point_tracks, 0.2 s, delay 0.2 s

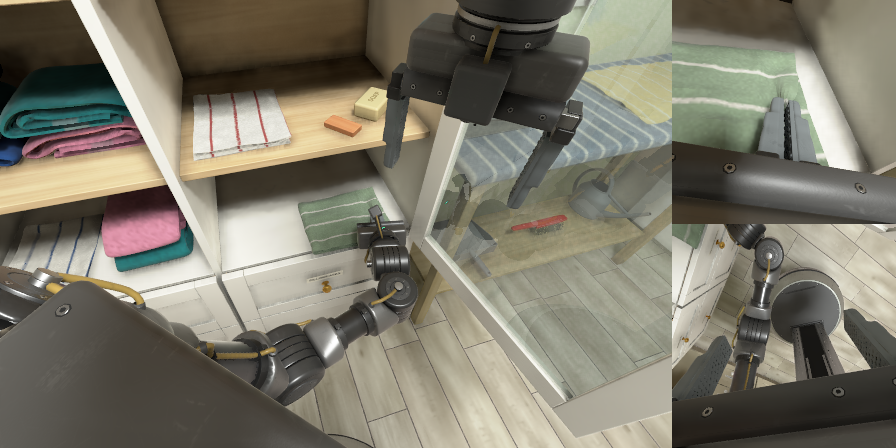R 111 -50 309, 0 66 76, 88 36 -31, 110. L 103 -23 850, -3 -50 87, 100 -7 0, 3. Camera 644, 0 -66 -76
0: (498.8, 32.5, 0.219)
1: (387.6, 150.8, 0.330)
2: (523.0, 193.2, 0.289)
10: (381.6, 239.2, 0.747)
11: (378.8, 214.1, 0.850)
12: (370.0, 214.7, 0.850)

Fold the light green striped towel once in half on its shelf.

0: (498.8, 32.4, 0.219)
1: (387.8, 150.6, 0.330)
2: (522.9, 192.9, 0.290)
10: (385.4, 238.5, 0.749)
11: (382.3, 213.9, 0.854)
12: (373.0, 214.5, 0.854)
